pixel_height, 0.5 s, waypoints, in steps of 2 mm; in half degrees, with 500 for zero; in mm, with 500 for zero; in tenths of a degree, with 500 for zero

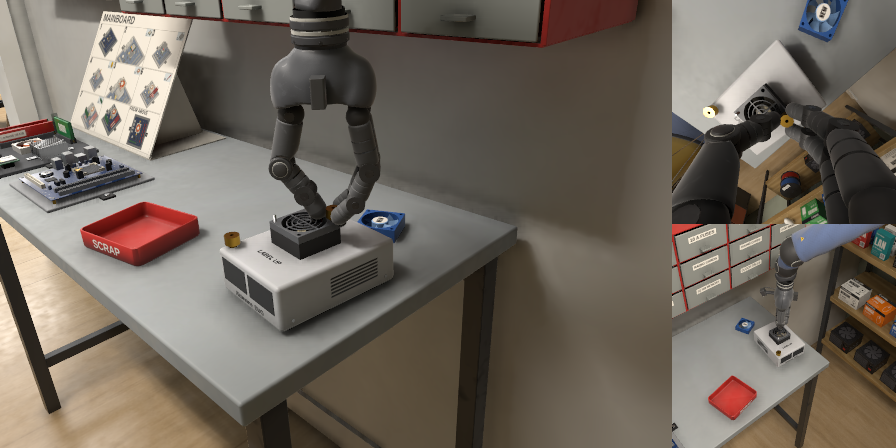R -20 264 613, 0 100 1, 100 0 -9, 5, tips 0 -15 178, 15 12 179, -15 12 179. Base. Camera 1140, -2 43 90, 100 5 0

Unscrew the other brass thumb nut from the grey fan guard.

R330202438500492500495t500504499i500497498m500499500 B500500500
